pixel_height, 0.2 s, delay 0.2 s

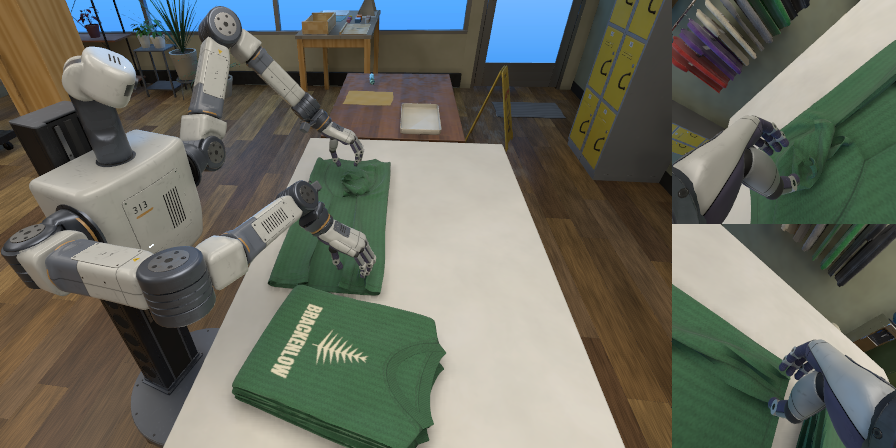R 15 653 699, 5 100 0, 99 -5 -15, 43, tips 15 18 124, 21 76 125, 4 76 125, -12 76 122, -28 78 110. L 16 628 1174, 15 99 -3, -97 15 20, 43, tips 15 -18 124, 21 -76 125, 4 -76 125, -13 -77 121, -28 -79 109. Base. Camera 711, -2 60 80, 100 3 0

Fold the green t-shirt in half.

R354263058502500520501t500500500i500499500m500500500r500500500l500499500 L351159092503493515501t500500500i500501500m500501500r500500500l500501500 B500500500
